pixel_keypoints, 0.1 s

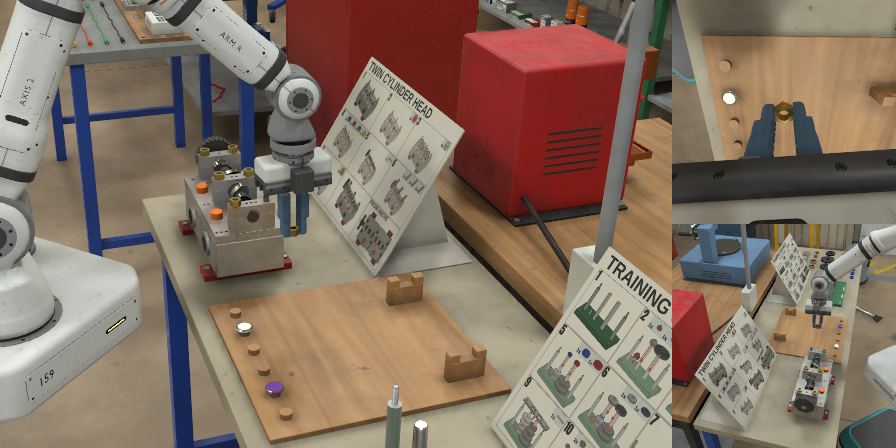R -67 4 1554, -2 89 46, 90 -18 39, 16. Base. Camera 871, 2 -89 -46

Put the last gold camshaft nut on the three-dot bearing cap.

R450375516446482516454477516 B500500500
